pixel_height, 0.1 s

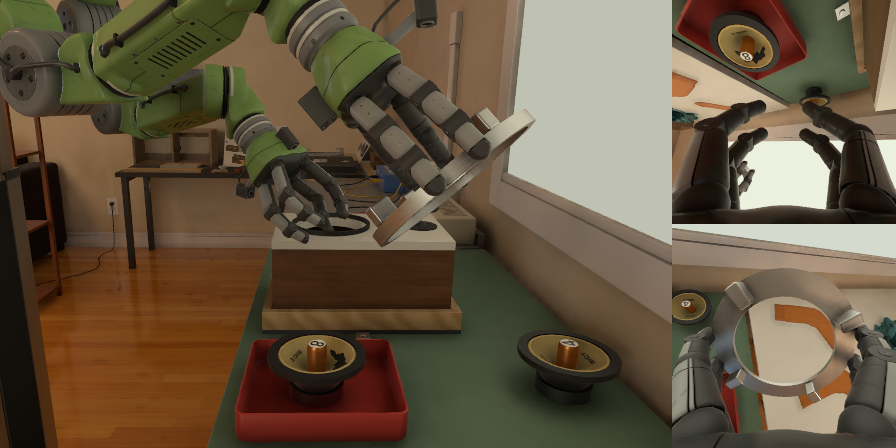R 94 71 412, 64 70 -33, -17 -28 -94, 126, tips 19 -81 143, 18 82 142, -18 82 141, -18 -81 143. L -18 179 691, 60 68 -42, 57 0 82, 39, tips 19 27 146, 18 -28 146, -18 -27 146, -18 27 146. Base. Camera 395, 0 25 97, 100 -2 0

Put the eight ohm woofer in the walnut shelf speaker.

R449179325500500500500t499515506i500478508m500481507r500523508 L326205226500488500499t500501500i500500500m500500500r500500500 B500500500
